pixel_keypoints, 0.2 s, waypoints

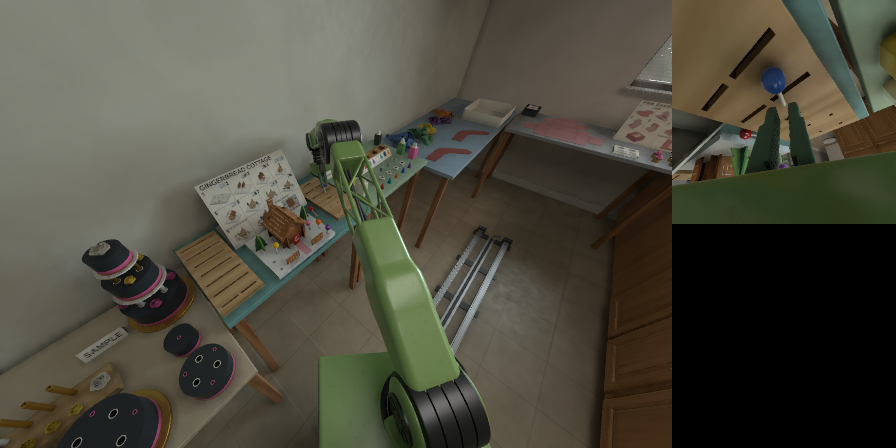R -61 -200 1222, 17 91 37, 94 -26 21, 13. Base. Camera 1633, 0 -70 -71

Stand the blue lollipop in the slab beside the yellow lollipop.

R485412506485446503491444503 B500500500
